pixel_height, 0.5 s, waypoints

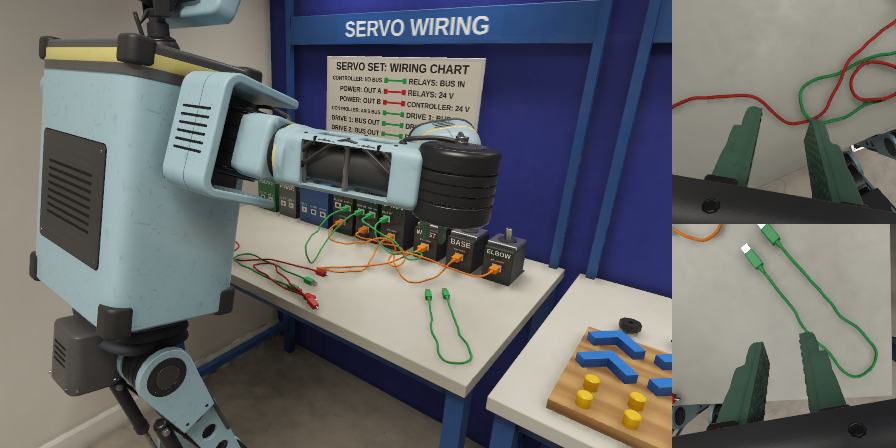R 216 345 895, 16 95 27, 85 1 -53, 25. L -302 380 1289, 35 93 9, 25 0 -97, 34. Base. Camera 566, 1 34 94, 100 -2 0

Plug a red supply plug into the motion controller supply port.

R433234221 L265226142498570491500 B500500500
